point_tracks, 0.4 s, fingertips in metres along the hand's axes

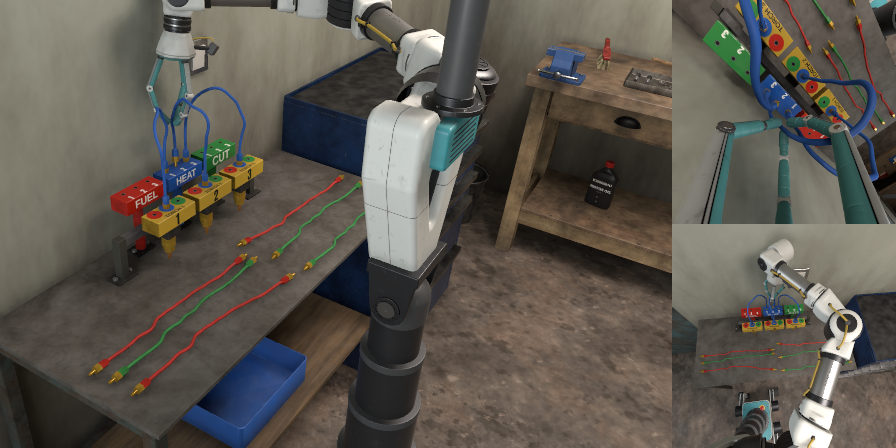R -378 -243 1530, -14 90 41, -20 38 -90, 9, tips 0 -11 199, 9 6 199, -10 6 199. Base. Camera 929, 8 -84 -53
0: (174.5, 67.1, 1.480)
1: (174.9, 117.1, 1.543)
2: (169.6, 120.1, 1.517)
3 thumb: (0.000, -0.011, 0.199)
4 index: (0.009, 0.006, 0.199)
5 middle: (-0.010, 0.006, 0.199)
base: (0.000, 0.000, 0.000)

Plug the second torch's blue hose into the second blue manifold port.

0: (173.5, 76.3, 1.487)
1: (174.9, 124.9, 1.554)
2: (170.1, 128.5, 1.529)
3 thumb: (0.000, -0.012, 0.199)
4 index: (0.008, 0.006, 0.199)
5 middle: (-0.009, 0.005, 0.199)
